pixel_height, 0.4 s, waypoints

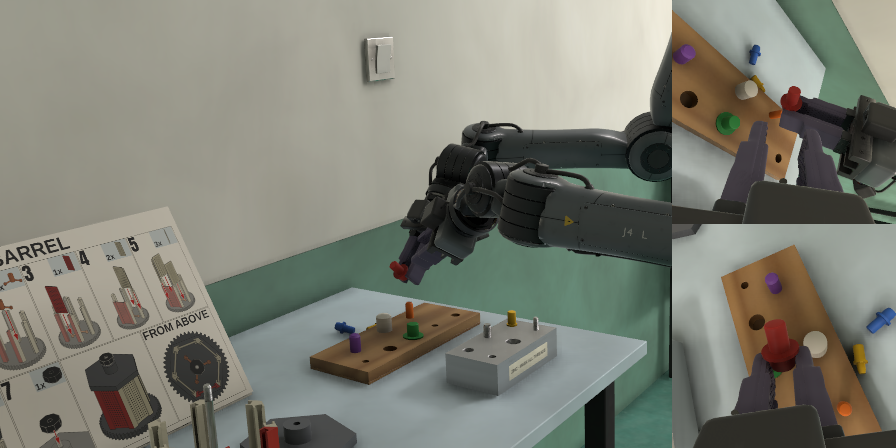R 90 378 1306, -51 73 -46, -60 8 79, 18. L 111 314 1207, -39 54 75, 35 -66 66, 27. Base. Camera 490, -2 21 98, 100 7 0

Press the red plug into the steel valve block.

R416271122523449537482 L420254165501500500500 B500500500
